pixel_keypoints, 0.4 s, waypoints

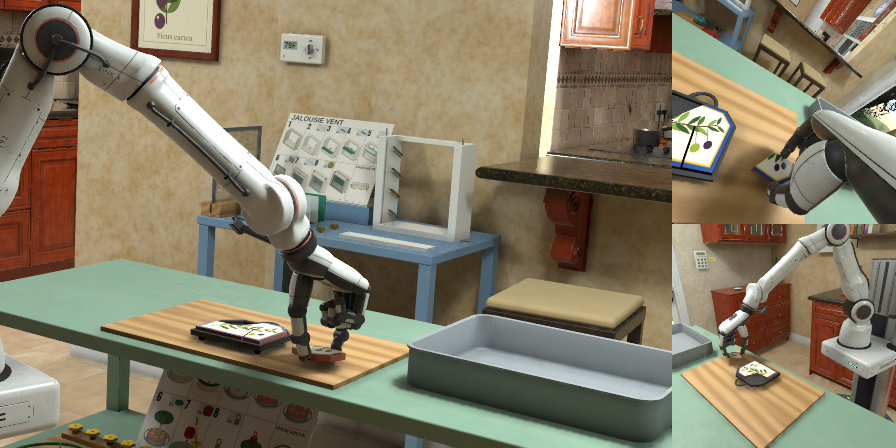R -23 208 1906, -5 98 18, 75 -8 65, 30, tips 21 30 176, 22 100 178, 9 62 99, -14 57 88, -30 57 80. Base. Camera 569, 6 -98 -17

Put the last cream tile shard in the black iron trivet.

R484555502473659505490656498t501518497i502483496m500500493r500501494l500501496 B500500500
